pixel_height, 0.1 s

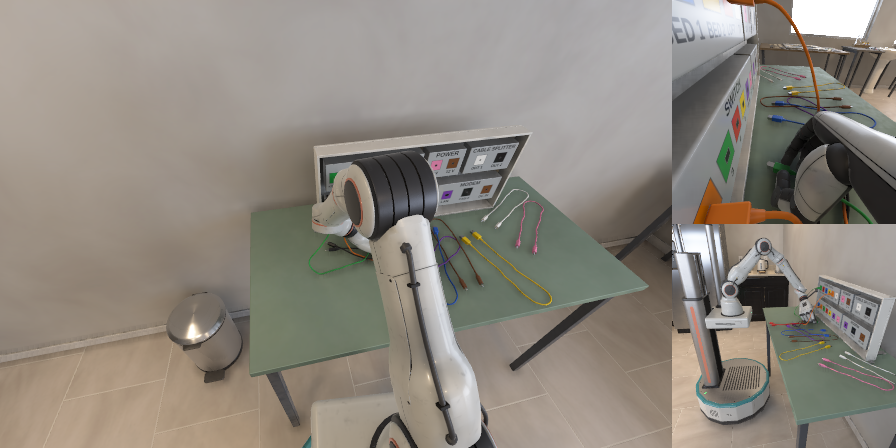R 140 730 673, 11 87 49, 98 -1 -20, 0, tips 24 52 154, 26 80 156, 9 62 98, -14 57 88, -30 57 79. Base. Camera 731, 0 70 72, 100 0 0

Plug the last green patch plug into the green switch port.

R374237003500500500501t504525486i506475484m500500496r499501496l500501497 B500500500
